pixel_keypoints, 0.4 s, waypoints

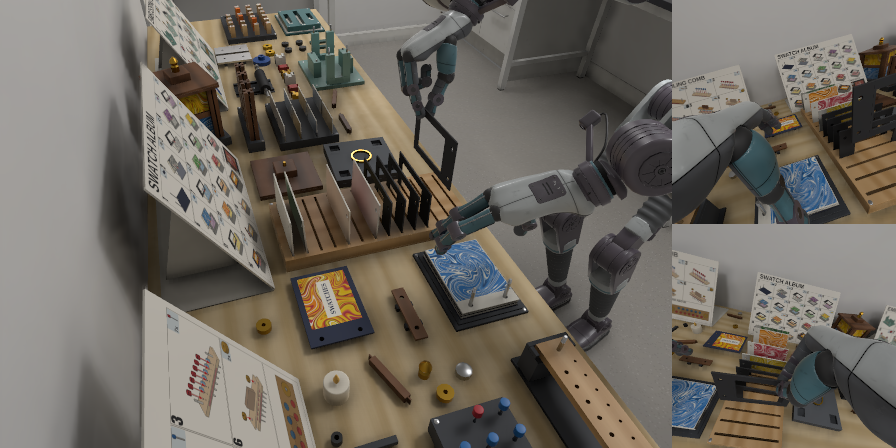R 164 -216 880, 3 91 41, -100 6 -6, 0, tips 21 49 152, 25 66 155, 9 56 78. L 236 17 769, -27 51 82, 93 -8 36, 119, tips 22 23 147, 30 -139 148, 6 -140 149. Base. Camera 650, -1 -74 -67

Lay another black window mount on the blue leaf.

R556224427576328435561332440t502517494i503483493m500500500 L706409493676494482616477447t500500500i500500500m500500501 B500500500
